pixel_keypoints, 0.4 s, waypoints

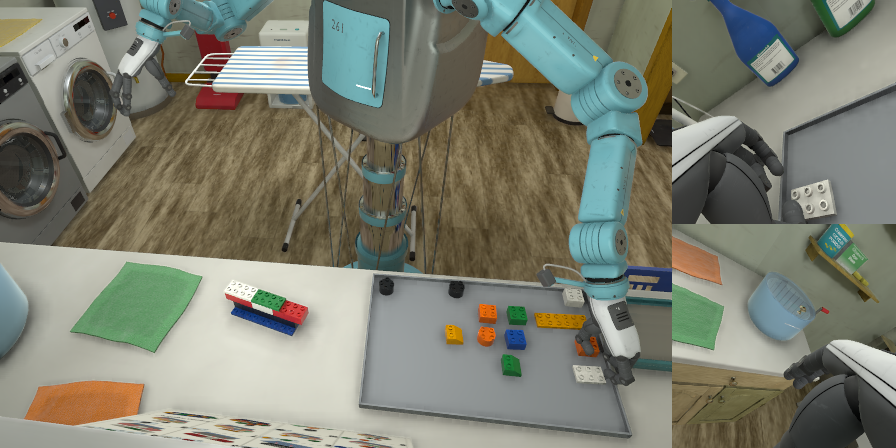R -434 -285 1090, 4 73 68, -73 49 -48, 96, tips 15 -12 123, 21 106 124, 4 106 125. L 452 243 813, 4 74 67, -33 -63 71, 17, tips 17 -24 106, 17 -70 108, 7 -44 74. Base. Camera 794, -5 -73 -68

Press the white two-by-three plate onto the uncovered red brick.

R296239500 L779657520746701520762732516t500500500i499500500m500500500 B500500500
